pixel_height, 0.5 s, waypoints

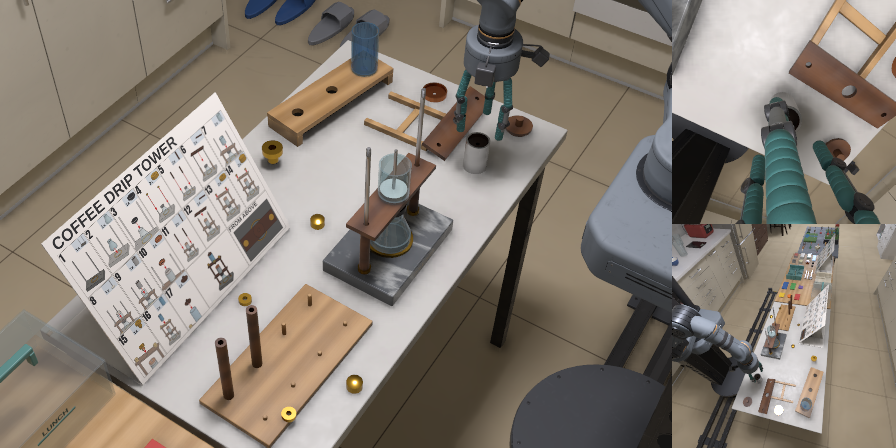R 283 1248 1380, 0 100 -1, -66 1 75, 70. Base. Camera 1369, 0 74 67, 100 0 0

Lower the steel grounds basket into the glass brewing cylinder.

R477140068501501501500 B500500500
